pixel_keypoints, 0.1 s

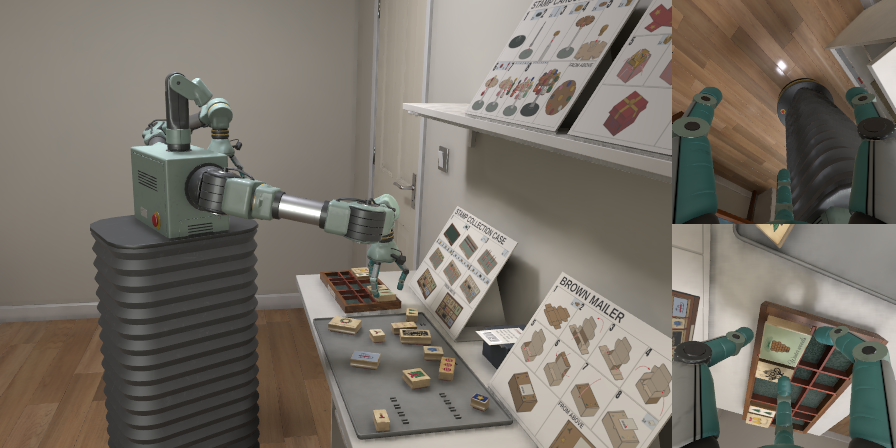R 141 184 1800, 3 94 33, -100 3 0, 79, tips 0 -47 146, 41 24 147, -41 24 147. L -396 -148 2113, -1 97 25, 100 3 -7, 142, tips 0 82 147, 71 -41 147, -71 -41 147. Base. Camera 1507, 2 -97 -25

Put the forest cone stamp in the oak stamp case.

R546535501565591501529592501t500501500m500500500 L385384500408436500363434500 B500500500
